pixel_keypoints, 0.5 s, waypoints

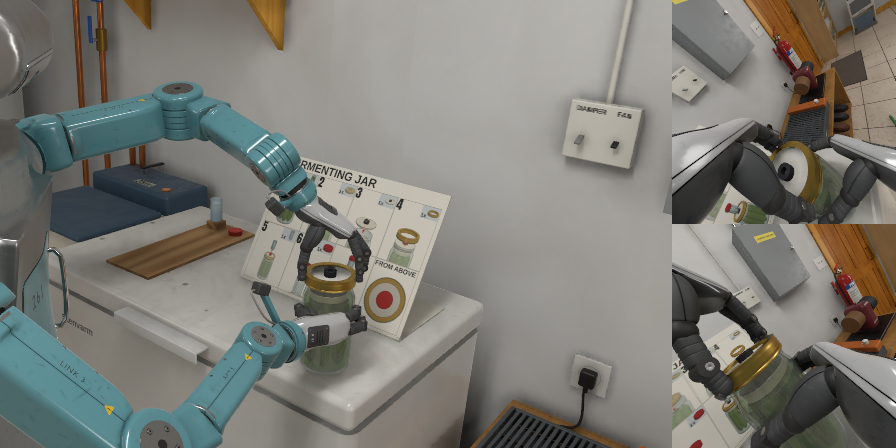R -13 152 1207, 2 -15 99, 100 8 0, 86, tips 15 -5 125, 21 96 126, 4 97 126. L -10 85 1181, -7 93 35, -99 -1 -16, 83, tips 16 1 125, 21 -96 126, 4 -97 125. Base. Camera 667, 7 -94 -35

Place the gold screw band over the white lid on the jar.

R490659500466625500518631500t499531502i499471500m500488500 L496475502475560533511586471t499482501i500510501m501504500
